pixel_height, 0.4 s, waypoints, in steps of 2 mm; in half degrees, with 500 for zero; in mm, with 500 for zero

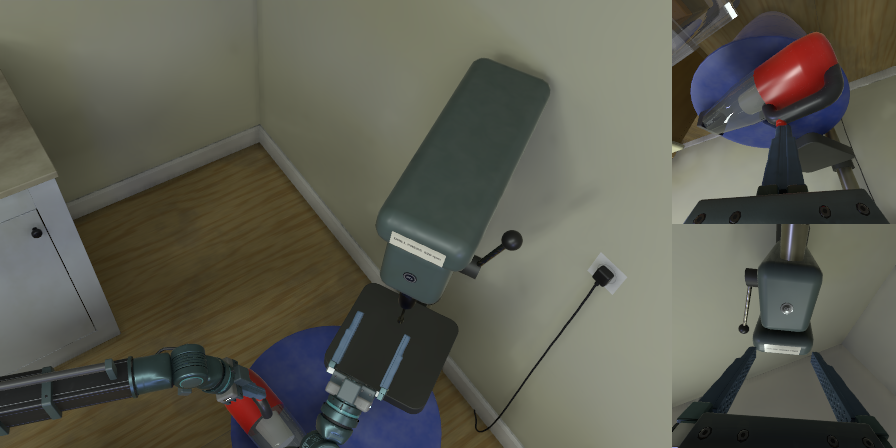R 157 1008 520, 41 -49 77, -88 0 47, 80. L -63 1327 523, 52 85 13, -24 -1 97, 0. Camera 2189, 6 80 59, 100 -8 0

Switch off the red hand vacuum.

R381329590500500500500 L257389442504500482540
